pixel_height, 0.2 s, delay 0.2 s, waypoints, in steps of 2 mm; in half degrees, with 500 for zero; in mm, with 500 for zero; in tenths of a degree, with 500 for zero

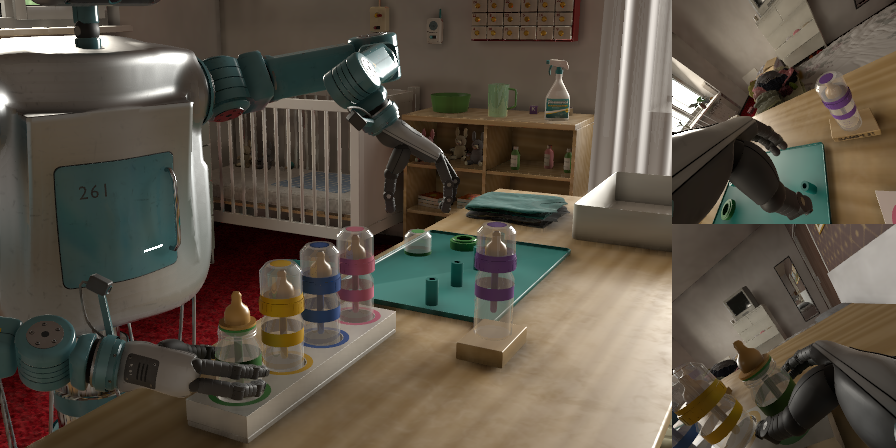R -126 416 911, 75 26 61, 63 0 -77, 73, tips 15 3 124, 21 91 126, 4 90 126. L 128 300 1256, 0 100 0, -100 0 -6, 72, tips 15 -3 124, 21 -90 126, 4 -90 125. Base. Camera 1291, 0 25 97, 100 1 0

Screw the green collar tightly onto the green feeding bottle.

R235364437500499501501t501499500i501499500m500500500 L438199488500490499499t500500500i500500500m500501500 B500501500
